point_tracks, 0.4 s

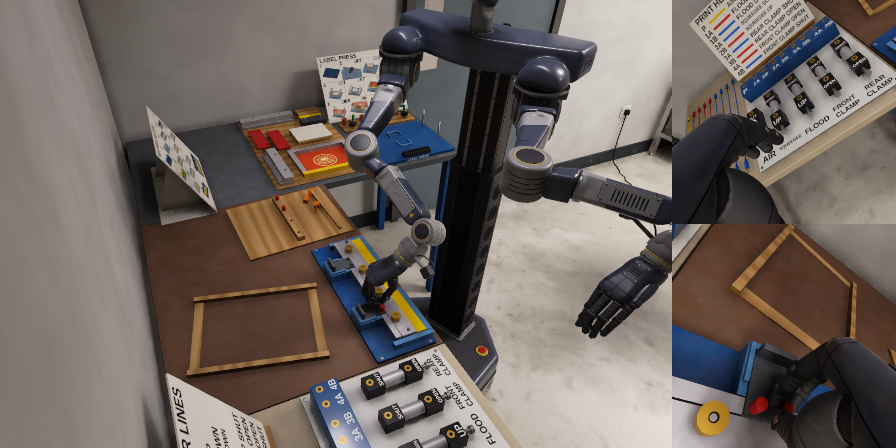R 118 204 1311, 0 80 60, -99 9 -11, 0, tips 18 45 121, 22 53 123, 3 61 124, -10 43 56, -22 42 51. L 537 181 983, 1 80 60, 91 -26 33, 96, tips 15 12 123, 21 -106 124, 4 -106 125, -13 -107 122, -28 -104 102. Base. Camera 1014, -1 -80 -60
0: (381.8, 266.0, 1.239)
1: (383.0, 299.1, 1.312)
2: (375.7, 299.9, 1.310)
3: (0.018, 0.045, 0.121)
4: (0.022, 0.053, 0.123)
5: (0.003, 0.061, 0.124)
6: (-0.010, 0.043, 0.056)
7: (-0.022, 0.042, 0.051)
10: (624.3, 268.9, 0.911)
11: (624.4, 304.3, 1.002)
12: (581.9, 322.7, 0.964)
13: (0.015, 0.012, 0.123)
14: (0.021, -0.106, 0.124)
15: (0.004, -0.106, 0.125)
16: (-0.013, -0.107, 0.122)
17: (-0.028, -0.104, 0.102)
base: (0.000, 0.000, 0.000)

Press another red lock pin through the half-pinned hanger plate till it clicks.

0: (382.5, 268.3, 1.245)
1: (384.2, 301.1, 1.318)
2: (376.9, 301.9, 1.316)
3: (0.019, 0.066, 0.109)
4: (0.020, 0.043, 0.119)
5: (0.005, 0.045, 0.117)
6: (-0.011, 0.043, 0.055)
7: (-0.021, 0.041, 0.051)
10: (624.1, 269.4, 0.910)
11: (624.2, 304.8, 1.001)
12: (581.7, 323.3, 0.963)
